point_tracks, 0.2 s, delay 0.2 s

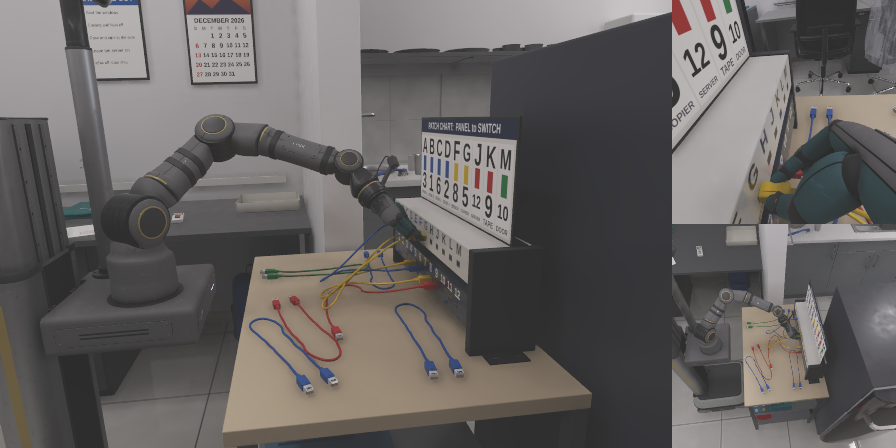R 174 22 943, 77 60 22, -7 42 -91, 1, tips 8 30 103, 13 49 106, 5 38 53. Base. Camera 394, -3 -97 -23
0: (374.9, 198.3, 0.917)
1: (417.1, 231.1, 0.952)
2: (418.0, 235.3, 0.934)
3: (0.008, 0.030, 0.103)
4: (0.013, 0.049, 0.106)
5: (0.005, 0.038, 0.053)
base: (0.000, 0.000, 0.000)

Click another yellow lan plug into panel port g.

0: (378.8, 198.4, 0.920)
1: (420.8, 230.9, 0.956)
2: (421.6, 235.3, 0.938)
3: (0.019, 0.065, 0.082)
4: (0.022, 0.012, 0.080)
5: (0.005, 0.038, 0.052)
